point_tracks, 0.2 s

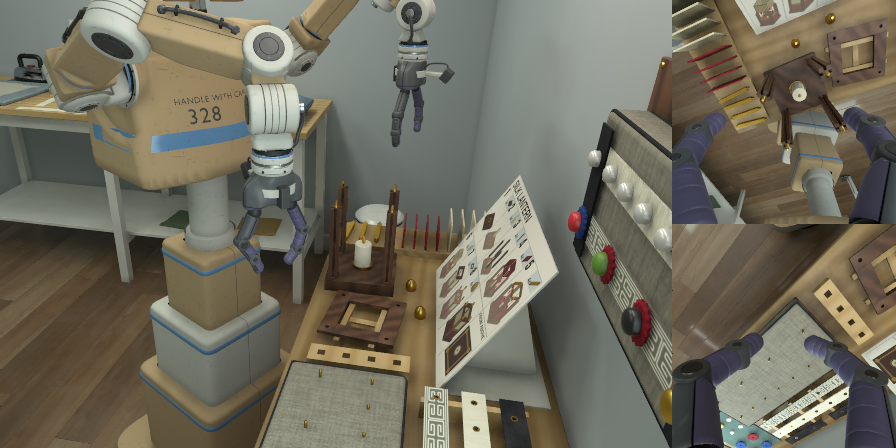R -96 55 838, -4 90 44, 83 -21 51, 36, tips 0 -26 146, 0 26 146. L 150 -193 1139, -1 91 42, -47 37 -80, 105, tips 0 61 146, 0 -61 147. Base. Camera 668, 3 -90 -43
0: (271.8, 186.7, 0.786)
1: (256.5, 263.2, 0.824)
2: (288.7, 254.3, 0.853)
3: (0.000, -0.026, 0.146)
4: (0.000, 0.026, 0.146)
10: (410.5, 72.6, 1.089)
11: (395.0, 138.3, 1.089)
12: (416.6, 124.5, 1.190)
13: (0.000, 0.061, 0.146)
14: (0.000, -0.061, 0.147)
base: (0.000, 0.000, 0.000)

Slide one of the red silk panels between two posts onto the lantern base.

0: (272.2, 186.5, 0.786)
1: (256.8, 263.0, 0.824)
2: (289.0, 254.1, 0.853)
3: (0.000, -0.027, 0.146)
10: (409.0, 85.3, 1.125)
11: (402.9, 148.9, 1.128)
12: (409.6, 134.4, 1.224)
13: (0.000, 0.055, 0.146)
14: (0.000, -0.050, 0.147)
base: (0.000, 0.000, -0.001)
